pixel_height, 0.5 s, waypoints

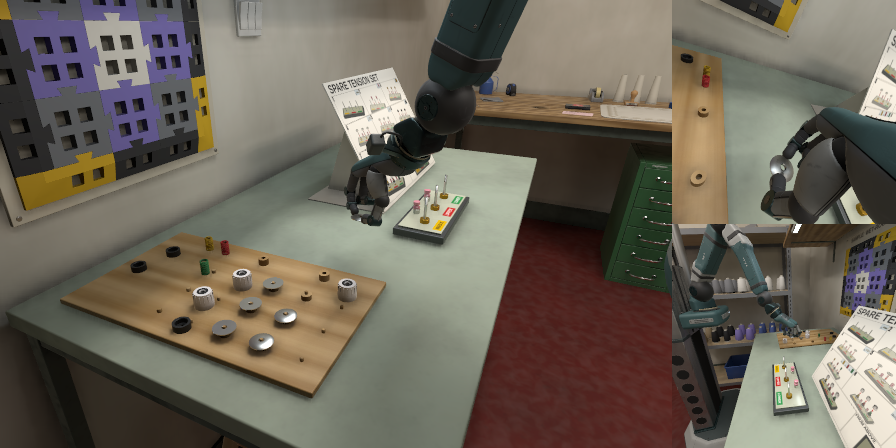R 40 291 640, -19 98 -9, -42 1 91, 13, tips 17 27 107, 18 65 108, 7 44 65. Base. Camera 375, 0 42 91, 100 0 0

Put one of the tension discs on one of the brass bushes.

R415188083501538498487t500502499i501496498m500500500 B500500500
